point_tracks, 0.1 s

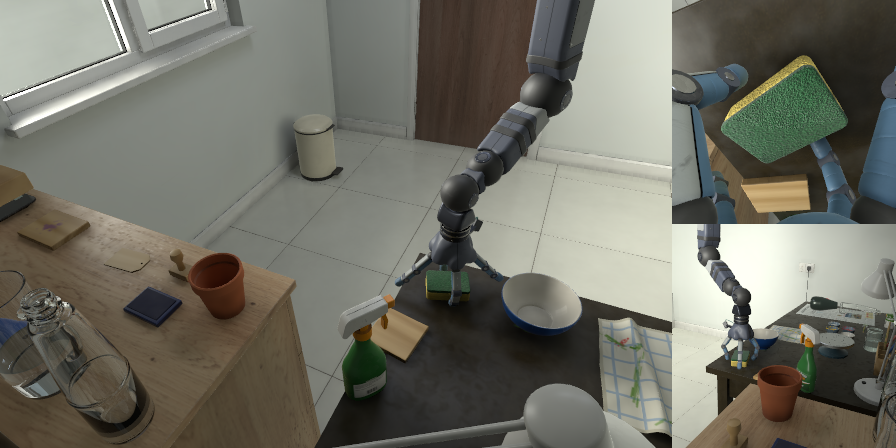R 257 137 964, 8 78 62, -1 62 -78, 86, tips 0 -52 147, 113 0 131, 0 51 147, -113 0 131. Base. Camera 745, -8 -78 -62
0: (452.1, 243.3, 0.890)
1: (442.7, 266.3, 1.006)
2: (452.1, 300.4, 0.923)
3: (0.000, -0.052, 0.147)
4: (0.113, 0.000, 0.131)
5: (0.000, 0.051, 0.147)
6: (-0.113, 0.000, 0.131)
base: (0.000, 0.000, 0.000)

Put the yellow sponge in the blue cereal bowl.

0: (452.2, 243.2, 0.890)
1: (443.0, 267.2, 1.003)
2: (451.8, 299.0, 0.925)
3: (0.000, -0.047, 0.147)
4: (0.116, 0.000, 0.128)
5: (0.000, 0.046, 0.147)
6: (-0.116, 0.000, 0.128)
